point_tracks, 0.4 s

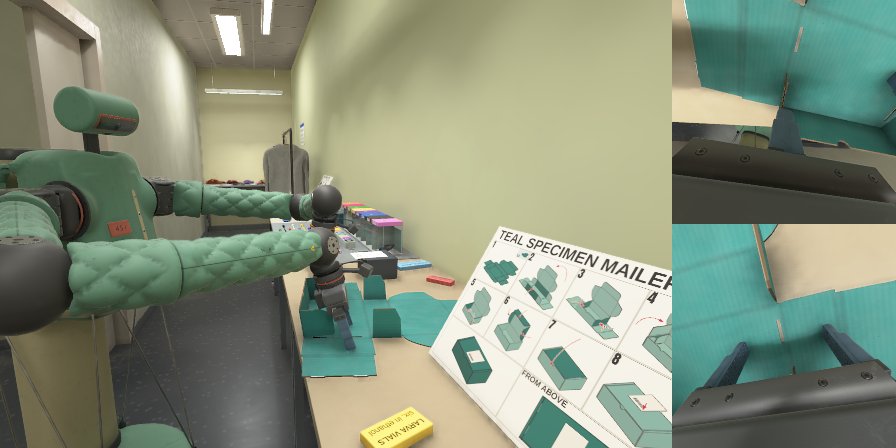R 28 245 843, 31 94 17, 2 17 -99, 104. L -47 140 1052, -10 98 17, 2 17 -99, 0. Base. Camera 404, -1 -98 -17
0: (330.9, 282.8, 0.822)
1: (346.2, 319.0, 0.903)
2: (348.9, 344.0, 0.782)
10: (322.4, 230.8, 1.032)
11: (318.3, 273.1, 1.042)
12: (318.4, 271.0, 1.062)
base: (0.000, 0.000, 0.000)

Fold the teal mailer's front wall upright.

0: (317.6, 296.0, 0.828)
1: (344.7, 326.3, 0.907)
2: (347.2, 352.0, 0.784)
10: (333.5, 229.7, 1.032)
11: (329.0, 272.0, 1.042)
12: (329.0, 269.9, 1.062)
base: (0.000, 0.000, 0.001)
